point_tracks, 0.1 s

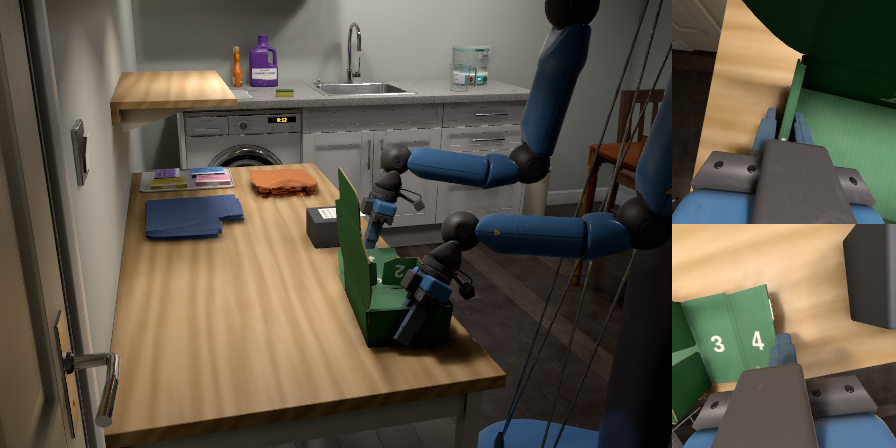R 81 53 1552, -27 93 26, -17 -31 93, 0. L 120 205 1183, -51 86 3, -25 -19 95, 24. Base. Camera 626, 1 -94 -34
0: (382.2, 198.8, 1.521)
1: (368.8, 245.8, 1.543)
2: (367.0, 243.0, 1.562)
10: (432.1, 277.6, 1.179)
11: (395.2, 328.4, 1.204)
12: (403.3, 336.6, 1.162)
base: (0.000, 0.000, 0.000)

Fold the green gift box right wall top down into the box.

0: (383.5, 193.3, 1.511)
1: (370.3, 241.5, 1.521)
2: (368.7, 239.5, 1.541)
10: (432.1, 282.3, 1.182)
11: (394.8, 332.9, 1.204)
12: (403.1, 340.9, 1.163)
